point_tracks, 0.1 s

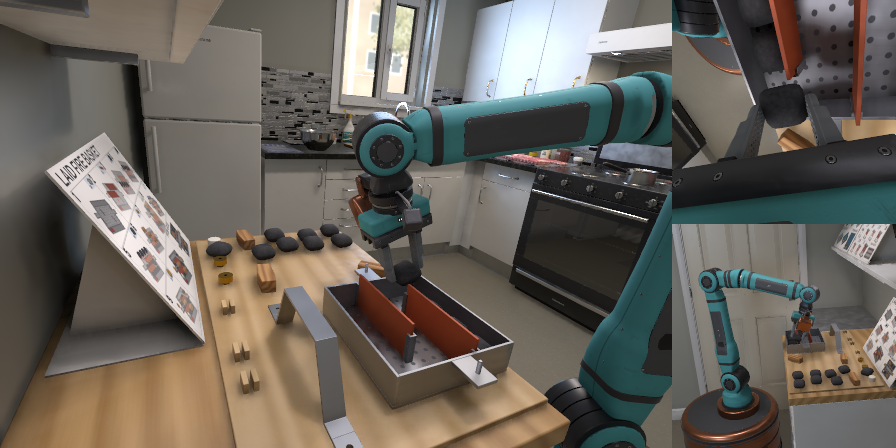R 119 76 620, 23 87 43, -88 37 -28, 47. Camera 355, 7 -94 -32
0: (391.9, 205.5, 0.568)
1: (418.4, 258.7, 0.629)
2: (386.7, 274.3, 0.610)

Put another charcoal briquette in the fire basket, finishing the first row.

0: (396.1, 228.3, 0.587)
1: (420.9, 278.0, 0.648)
2: (391.1, 293.2, 0.630)
